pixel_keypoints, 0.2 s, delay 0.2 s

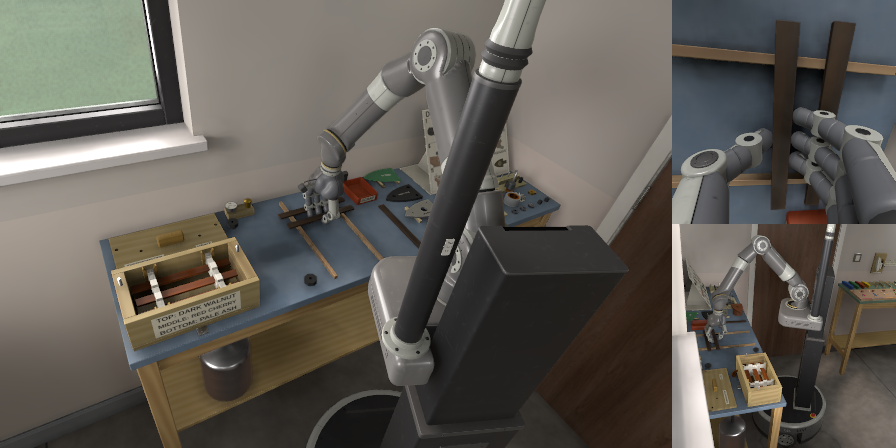R -44 -35 1358, -16 70 70, -51 -67 54, 20, tips 0 -25 176, 30 18 179, 0 19 178, -30 17 179. Base. Camera 866, 11 -77 -63

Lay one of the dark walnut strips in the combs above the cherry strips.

R491437496487482499483475493t500510497i500497499m500496499r500497498 B500500500
